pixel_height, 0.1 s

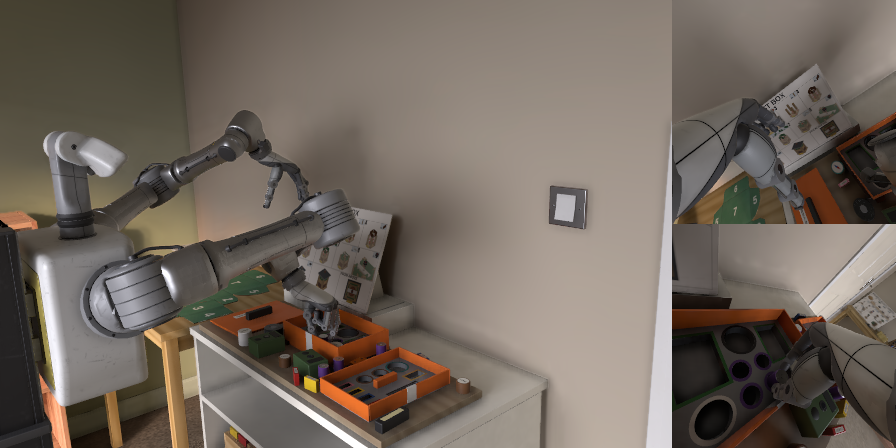R -56 590 1399, 1 100 0, 95 -1 -32, 13, tips 15 30 134, 16 69 135, 7 48 68, -11 47 60. L -146 277 1597, 0 100 0, -79 0 -61, 104, tips 9 10 133, 25 -112 135, 6 -113 135, -11 -113 131. Base. Camera 665, -1 21 98, 100 4 0

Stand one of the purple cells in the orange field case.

R323334075500500500503t500497500i500503500m500500500r500500500 L286200389 B500500500
